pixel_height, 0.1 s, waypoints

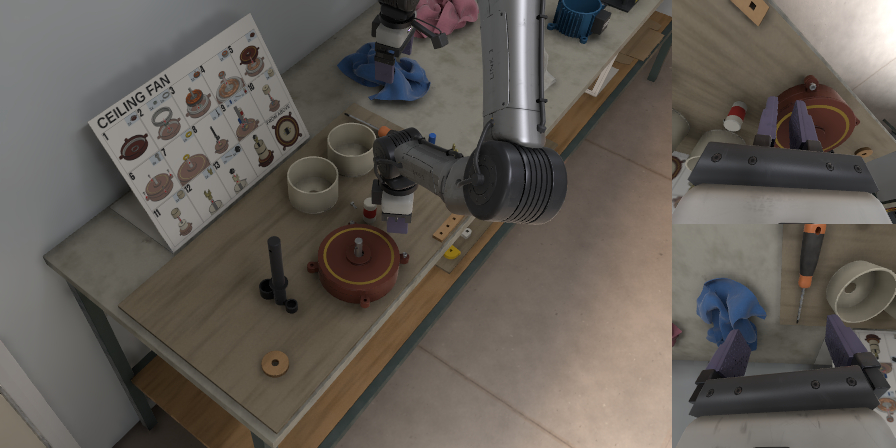R 120 921 1189, 0 100 0, -42 0 -91, 94. L 115 1010 827, 5 100 -5, -15 -4 -99, 18. Base. Camera 1105, 0 78 63, 100 0 0

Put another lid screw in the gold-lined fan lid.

R393060184499500500500 L372196096495546488504 B500500500
